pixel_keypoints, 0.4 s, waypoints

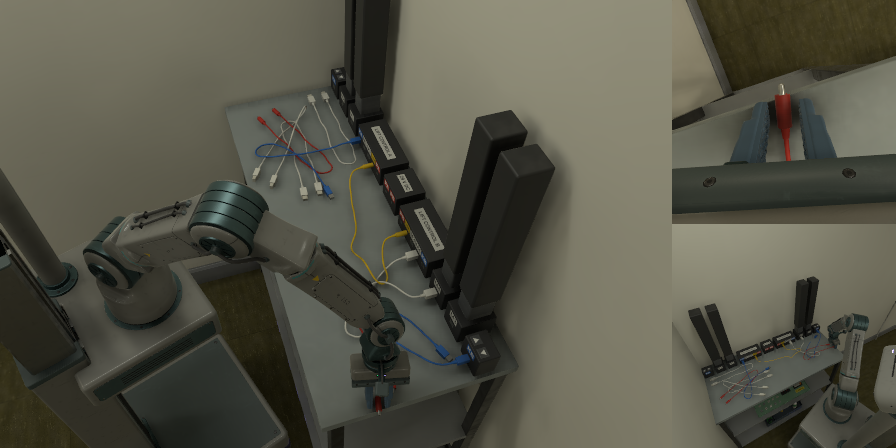R 86 357 1186, 2 81 58, -100 5 -4, 25. Base. Camera 1168, 0 -62 -78

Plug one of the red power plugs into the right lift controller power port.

R543702501546760501536762502 B500500500
